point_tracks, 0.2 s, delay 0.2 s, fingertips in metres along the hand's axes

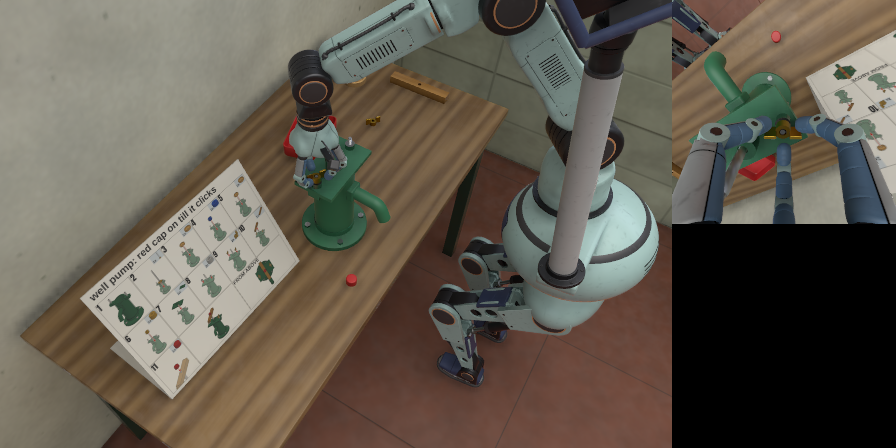R -42 -104 1227, 1 59 80, -100 -6 5, 32, tips 0 -25 145, 20 12 145, -20 12 144. Base. Camera 1897, 0 -60 -80
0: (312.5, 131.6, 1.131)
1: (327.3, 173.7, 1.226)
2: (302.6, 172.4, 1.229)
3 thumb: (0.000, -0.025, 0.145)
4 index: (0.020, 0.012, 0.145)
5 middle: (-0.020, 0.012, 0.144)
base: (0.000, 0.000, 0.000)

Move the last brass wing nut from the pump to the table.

0: (312.9, 133.4, 1.136)
1: (328.8, 175.3, 1.231)
2: (301.7, 173.8, 1.234)
3 thumb: (0.000, -0.026, 0.146)
4 index: (0.023, 0.013, 0.147)
5 middle: (-0.023, 0.013, 0.146)
